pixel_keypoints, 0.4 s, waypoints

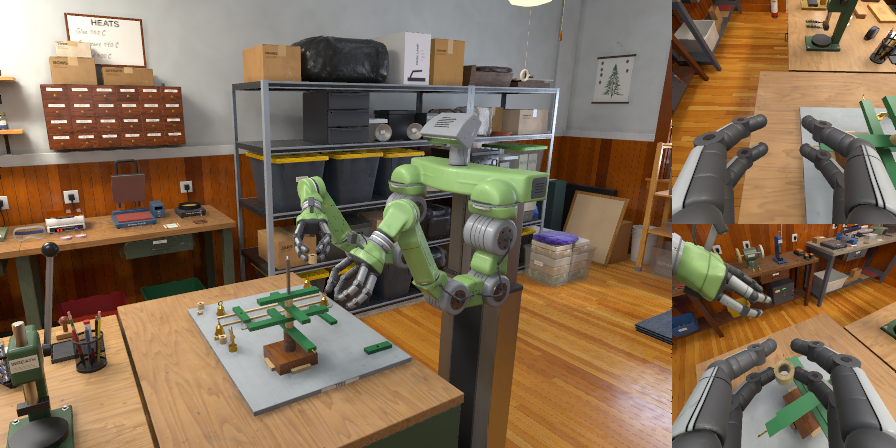R -65 80 1275, 5 74 -67, -100 1 -6, 14, tips 19 -15 147, 18 15 147, -18 17 147, -18 -17 147. L 10 173 1102, -61 77 -17, -50 -22 84, 38, tips 18 27 147, 18 -27 147, -18 -26 147, -18 27 146. Base. Camera 749, 0 -97 -25

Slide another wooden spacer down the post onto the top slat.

R455475493458522492448521493t500500500i500500500m500490497r500511496 L533547500498601497508611503t500500501i500500500m500500500r500500500 B500500500
